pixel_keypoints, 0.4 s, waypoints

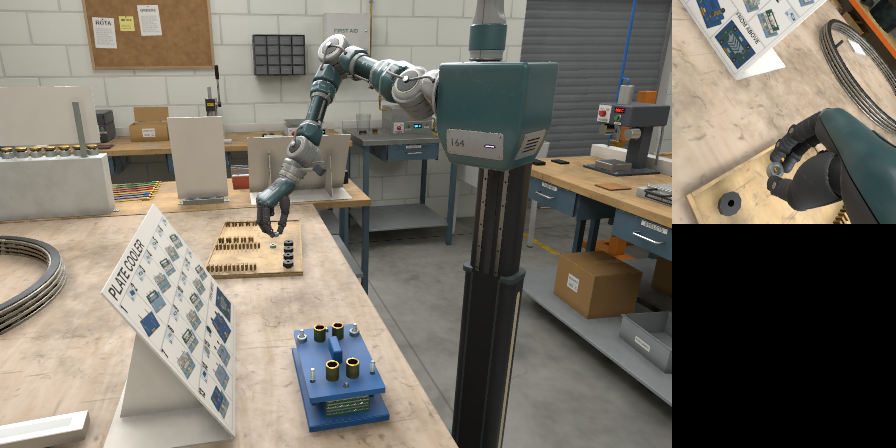R -162 17 1270, -1 95 31, -80 18 -57, 11, tips 15 33 125, 25 61 126, 7 58 126, -10 41 61, -22 40 55. Base. Camera 545, 0 -95 -32

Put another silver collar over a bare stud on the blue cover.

R443446375447518378441522379t501507498i499496499m500498499r500500500l500500500 B500500500
